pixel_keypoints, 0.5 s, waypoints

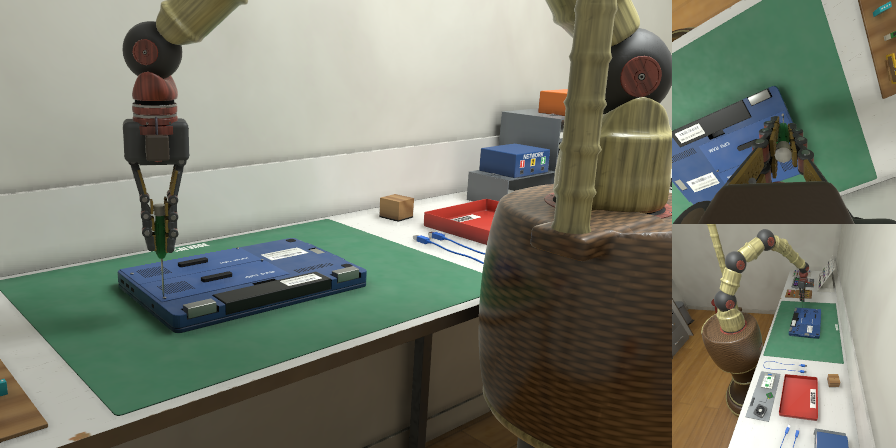R -269 20 1075, -3 96 28, -96 5 -27, 13. Base. Camera 448, 2 -96 -27

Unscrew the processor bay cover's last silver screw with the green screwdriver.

R323405502329517506324523497 B500500500
